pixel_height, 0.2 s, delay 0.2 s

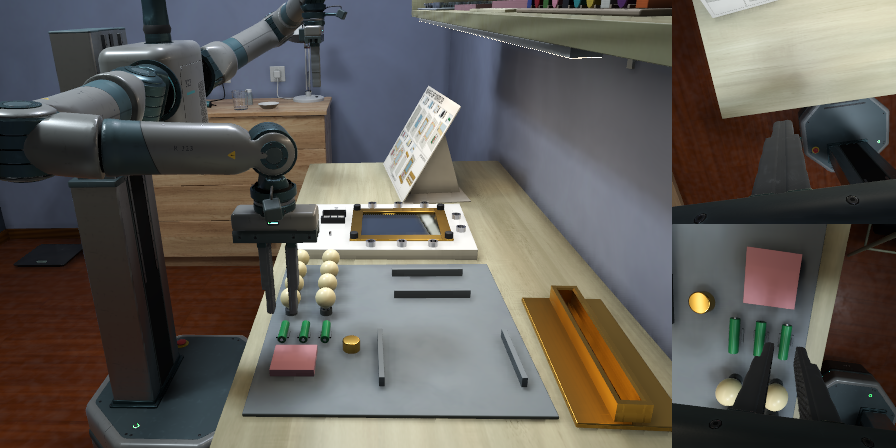R -101 448 810, 0 100 1, -100 0 6, 25. L -65 210 1750, 0 100 0, -5 0 -100, 0. Base. Camera 512, -1 36 93, 100 3 0

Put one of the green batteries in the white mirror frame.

R282312048500498500500 L316082302500500500501 B500500500
